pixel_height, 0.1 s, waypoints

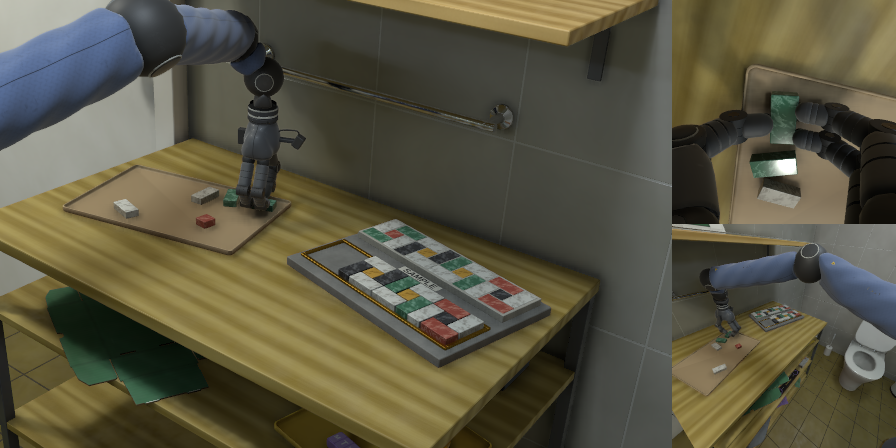R -115 775 1655, -1 100 0, -25 0 -97, 20, tips 0 -22 159, 15 20 160, -15 20 160. Base. Camera 793, 2 44 90, 100 -5 0

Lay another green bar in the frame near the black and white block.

R260196029500501500485t500503498i500497499m500497499 B500500500
